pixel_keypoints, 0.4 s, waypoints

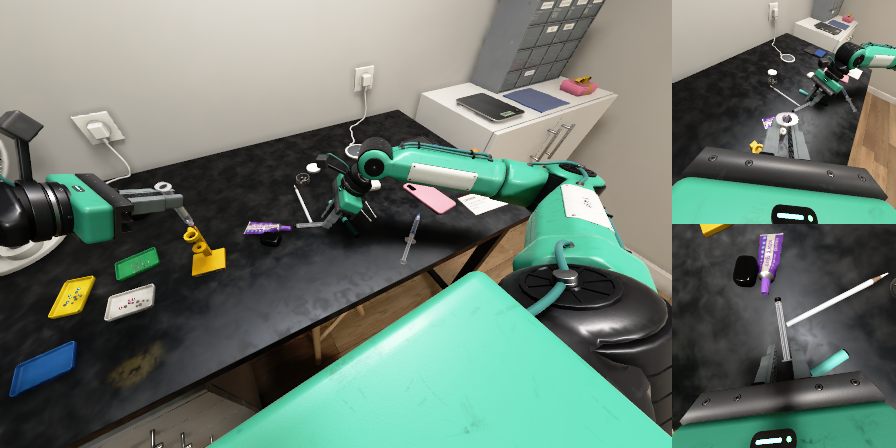R -23 -11 652, -51 61 61, -7 -74 67, 20. L -268 -41 402, 49 -18 85, 82 43 -38, 13. Base. Camera 503, 0 -67 -75

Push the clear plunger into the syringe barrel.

R513449512488504511488487510 L229475498339466501330456496 B500500500
